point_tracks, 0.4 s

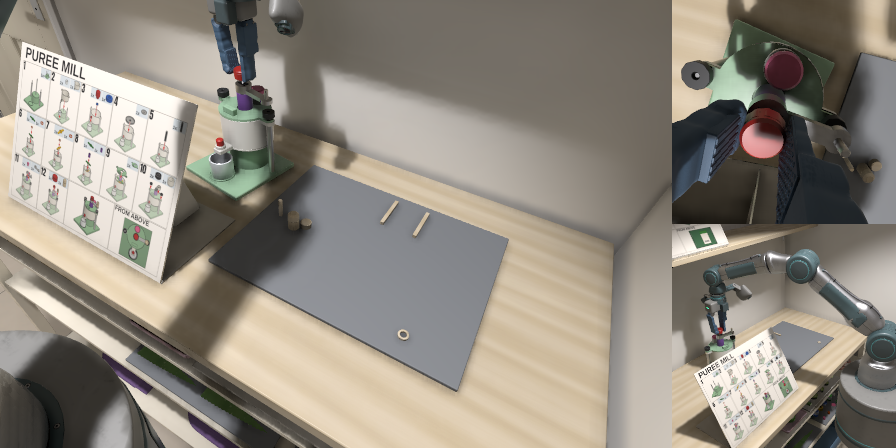R -177 -299 786, -4 74 67, 85 38 -37, 28. Base. Camera 546, 6 -73 -68
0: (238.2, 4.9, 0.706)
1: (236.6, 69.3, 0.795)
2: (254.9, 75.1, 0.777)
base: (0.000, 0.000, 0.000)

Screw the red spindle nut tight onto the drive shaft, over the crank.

0: (238.7, 5.8, 0.708)
1: (238.8, 70.5, 0.795)
2: (253.4, 75.1, 0.781)
